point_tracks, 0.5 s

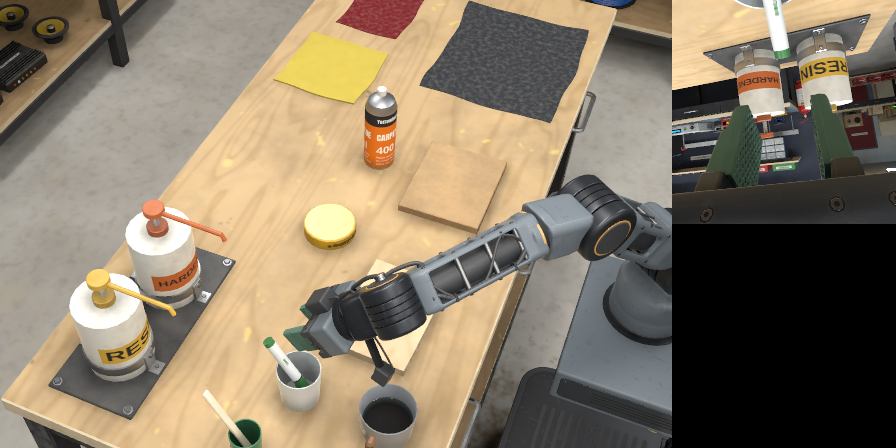R -45 151 1306, -64 23 74, -46 66 -60, 39. Camera 1266, 0 -67 -74
0: (358.1, 313.3, 1.218)
1: (313.9, 311.4, 1.324)
2: (294.5, 340.9, 1.289)

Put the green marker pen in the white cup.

0: (358.1, 308.7, 1.209)
1: (322.3, 294.0, 1.332)
2: (284.7, 350.8, 1.264)
